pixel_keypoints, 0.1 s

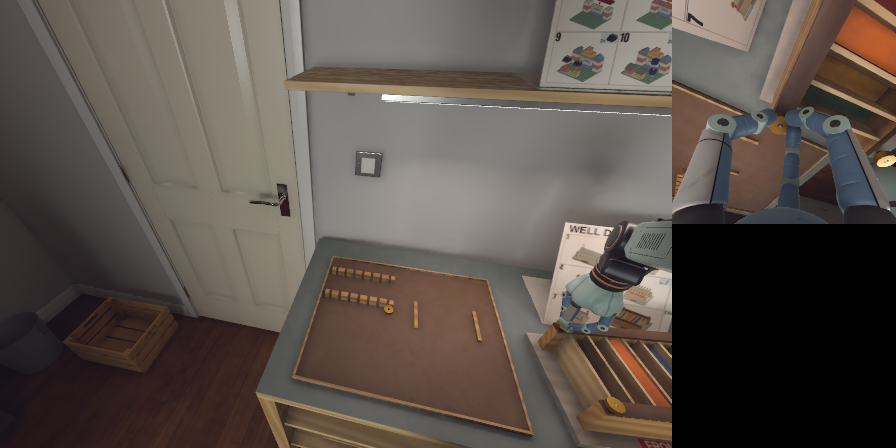R 560 240 649, -1 80 60, -22 58 -78, 14, tips 0 -19 144, 11 4 143, -2 15 141. Base. Camera 1574, 0 -80 -60

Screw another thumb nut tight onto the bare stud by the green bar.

R755597507725641498728651515t501522487i489493493m496471493 B500500500
